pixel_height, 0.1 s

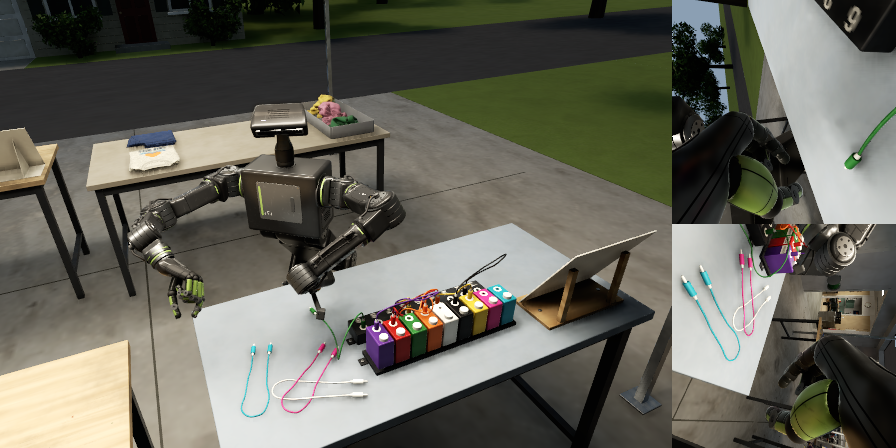R -397 718 864, 3 72 -69, 100 0 5, 13, tips 15 27 124, 15 66 125, 7 43 74, -10 40 66, -21 39 60. L -102 833 1105, -41 71 58, -82 -2 -57, 13, tips 15 -27 125, 15 -67 125, 6 -43 74, -10 -40 66, -22 -39 60. Base. Camera 935, -2 49 87, 100 4 0

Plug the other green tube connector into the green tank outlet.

R186312217t500500500i499501500m500500499r500500500l500500500 L310290093500501500500t500500500i500500500m500500500r500500499l500500500 B500500500
